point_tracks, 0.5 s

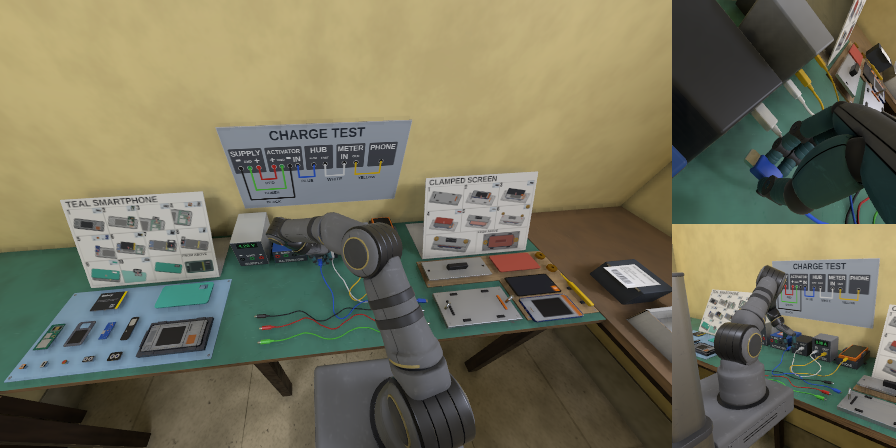R -54 132 778, 0 72 69, 98 -13 14, 10, tips 14 27 104, 20 50 105, 5 50 105. Base. Head -6 44. Camera 690, 0 -72 -70
0: (317.6, 237.6, 0.695)
1: (315.2, 261.7, 0.776)
2: (323.8, 260.3, 0.781)
3: (0.014, 0.027, 0.104)
4: (0.020, 0.050, 0.105)
5: (0.005, 0.050, 0.105)
base: (0.000, 0.000, 0.000)
head: (-0.101, 0.769)

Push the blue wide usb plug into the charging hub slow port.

0: (317.4, 233.3, 0.713)
1: (316.5, 256.6, 0.796)
2: (322.1, 256.1, 0.798)
3: (0.018, 0.054, 0.092)
4: (0.017, 0.036, 0.100)
5: (0.005, 0.038, 0.099)
